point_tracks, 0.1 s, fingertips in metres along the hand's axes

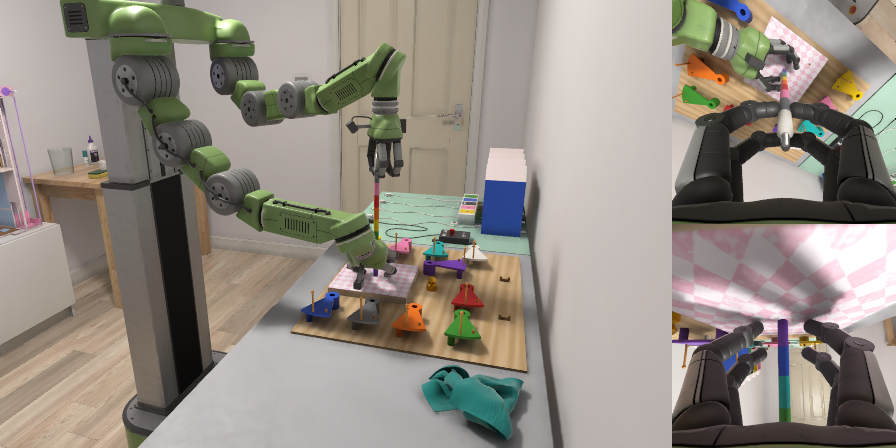R 100 104 1206, 27 34 90, -94 -10 32, 44, tips 18 -30 147, 18 30 147, -18 29 147, -18 -29 147. L 114 -109 1135, 2 95 32, -20 -31 93, 6, tips 18 11 130, 18 -11 131, -18 -5 129, -18 5 129. Base. Camera 1310, -1 -95 -31
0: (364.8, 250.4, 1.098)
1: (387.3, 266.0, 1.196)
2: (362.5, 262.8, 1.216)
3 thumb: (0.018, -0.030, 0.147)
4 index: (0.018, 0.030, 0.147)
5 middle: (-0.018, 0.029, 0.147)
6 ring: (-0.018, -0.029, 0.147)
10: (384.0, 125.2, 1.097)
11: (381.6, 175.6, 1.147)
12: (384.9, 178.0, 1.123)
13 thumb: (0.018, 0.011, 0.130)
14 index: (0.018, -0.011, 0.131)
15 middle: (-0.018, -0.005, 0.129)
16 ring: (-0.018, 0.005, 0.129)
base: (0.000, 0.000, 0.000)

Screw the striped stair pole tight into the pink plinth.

0: (363.8, 253.7, 1.102)
1: (386.9, 269.2, 1.200)
2: (361.0, 265.8, 1.221)
3 thumb: (0.018, -0.031, 0.147)
4 index: (0.018, 0.031, 0.148)
5 middle: (-0.018, 0.030, 0.147)
6 ring: (-0.018, -0.030, 0.147)
10: (384.5, 126.1, 1.088)
11: (384.6, 177.1, 1.135)
12: (382.9, 179.0, 1.117)
13 thumb: (0.018, -0.001, 0.122)
14 index: (0.018, 0.011, 0.116)
15 middle: (-0.018, 0.013, 0.116)
16 ring: (-0.018, -0.013, 0.116)
